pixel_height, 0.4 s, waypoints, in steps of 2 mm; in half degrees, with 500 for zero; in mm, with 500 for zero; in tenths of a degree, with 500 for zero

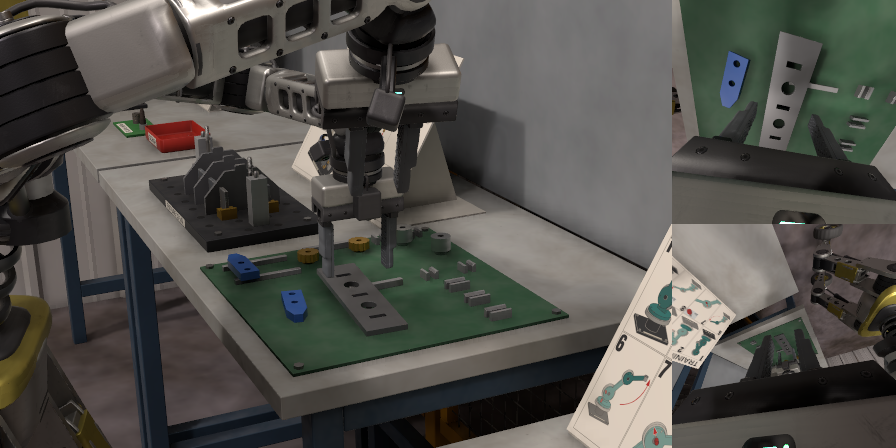R 27 267 924, -7 92 40, -99 -1 -16, 30. L 10 509 1366, -2 100 7, 94 0 33, 72. Base. Camera 1395, -1 32 95, 100 4 0

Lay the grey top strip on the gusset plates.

R377176564 L359271437500501500500 B500500500
